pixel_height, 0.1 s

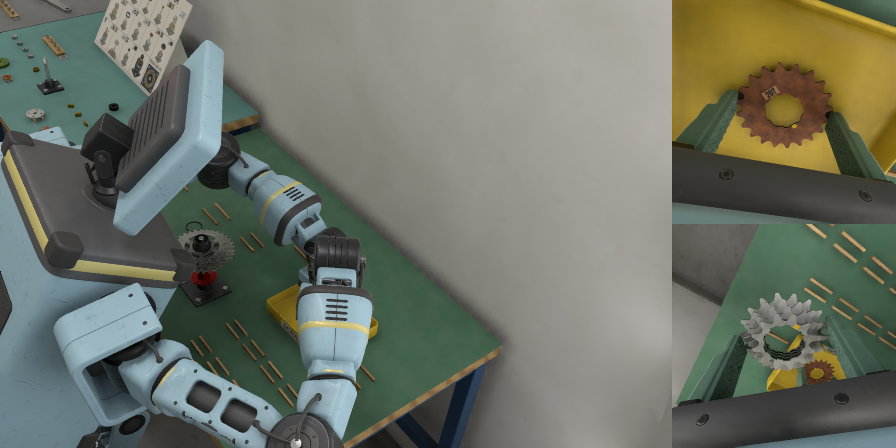R 56 990 837, -1 100 0, -99 -1 14, 74. L 53 1176 1065, 0 100 1, 67 1 -74, 82. Base. Camera 1192, 5 65 76, 100 -7 0

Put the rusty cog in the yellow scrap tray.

R326343203500500500489 L320317017500500500488 B500500500
